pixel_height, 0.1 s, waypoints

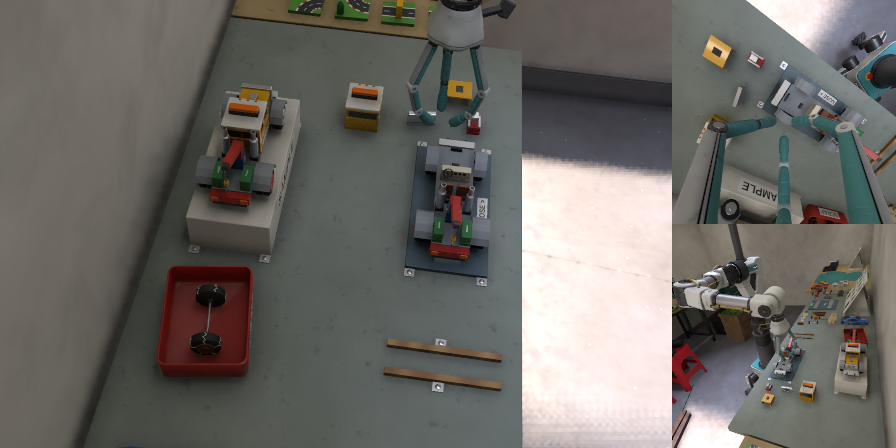R 193 892 912, 1 100 -7, -9 -6 -99, 27, tips 0 -20 199, 17 10 200, -17 10 199. Camera 1016, 3 79 61, 100 -3 0

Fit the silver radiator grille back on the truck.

R434090122503496501501t500500500i500500500m500500500
